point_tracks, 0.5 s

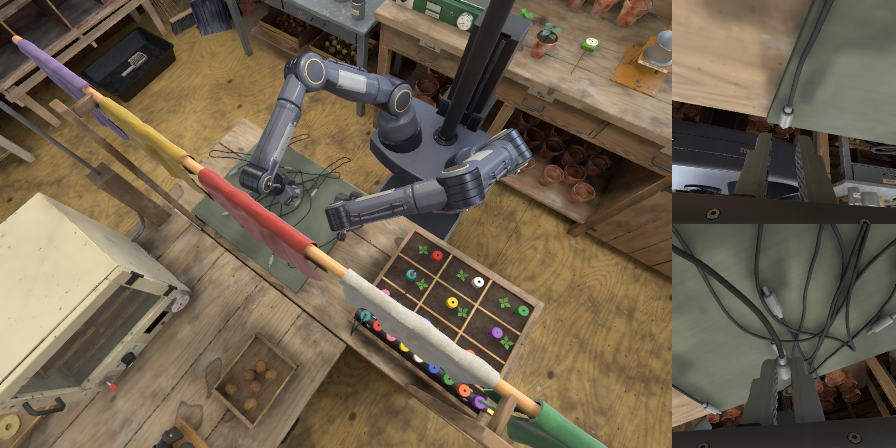R -136 -108 1031, 32 4 95, -59 -78 23, 11. L 80 -78 1059, 32 -26 91, -90 -38 21, 20. Base. Camera 1018, -5 -38 -92
0: (275.2, 184.5, 0.918)
1: (296.0, 193.6, 1.028)
2: (290.9, 186.6, 1.035)
10: (348.9, 207.4, 0.950)
11: (353.5, 197.8, 1.064)
12: (364.3, 202.0, 1.055)
base: (0.000, 0.000, 0.000)

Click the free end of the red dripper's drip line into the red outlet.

0: (275.2, 184.5, 0.918)
1: (295.1, 192.4, 1.029)
2: (291.7, 187.8, 1.034)
10: (350.3, 206.4, 0.987)
11: (355.4, 197.3, 1.100)
12: (365.6, 201.9, 1.092)
